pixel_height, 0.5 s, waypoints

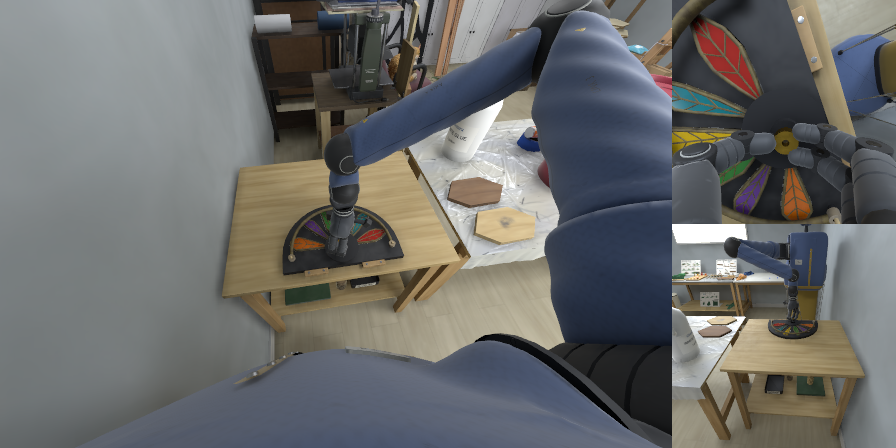R 19 669 407, 0 100 0, -30 0 -96, 16, tips 0 -21 158, 15 19 160, -15 16 159. Base. Head -4 54. Camera 721, 0 81 59, 100 0 0

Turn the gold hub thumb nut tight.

R342242053500608500485t500506497i500494497m500495498 B500500500
